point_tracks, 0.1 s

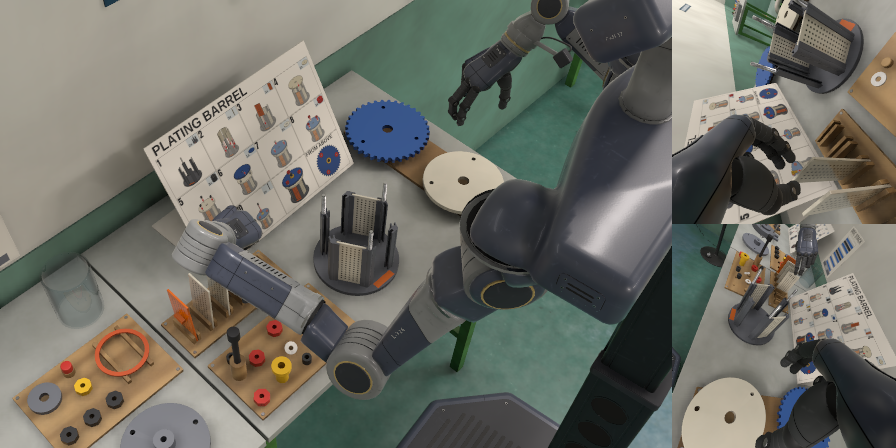R 282 -221 1578, -2 62 78, -91 30 -27, 84, tips 15 -3 124, 24 96 125, 6 96 125, -10 40 66, -21 39 60. L -190 47 1471, -35 30 89, -70 55 -46, 20, tips 15 -29 125, 24 -64 126, 7 -65 125, -10 -40 66, -21 -39 60. Base. Camera 1331, 2 -62 -78
0: (490.4, 61.3, 1.484)
1: (502.6, 102.3, 1.592)
2: (456.4, 116.4, 1.564)
3: (0.015, -0.003, 0.124)
4: (0.024, 0.096, 0.125)
5: (0.006, 0.096, 0.125)
6: (-0.010, 0.040, 0.066)
7: (-0.021, 0.039, 0.060)
10: (246.8, 229.3, 1.364)
11: (222.0, 255.0, 1.461)
12: (238.7, 242.5, 1.480)
13: (0.015, -0.029, 0.125)
14: (0.024, -0.064, 0.126)
15: (0.007, -0.065, 0.125)
16: (-0.010, -0.040, 0.066)
17: (-0.021, -0.039, 0.060)
base: (0.000, 0.000, 0.000)

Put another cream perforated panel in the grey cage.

0: (490.3, 61.3, 1.484)
1: (502.5, 102.2, 1.592)
2: (456.3, 116.4, 1.564)
4: (0.024, 0.096, 0.126)
5: (0.006, 0.097, 0.125)
10: (247.4, 235.8, 1.378)
11: (223.3, 260.3, 1.476)
12: (239.1, 248.4, 1.493)
13: (0.015, -0.032, 0.125)
14: (0.024, -0.061, 0.126)
15: (0.007, -0.063, 0.125)
16: (-0.010, -0.040, 0.065)
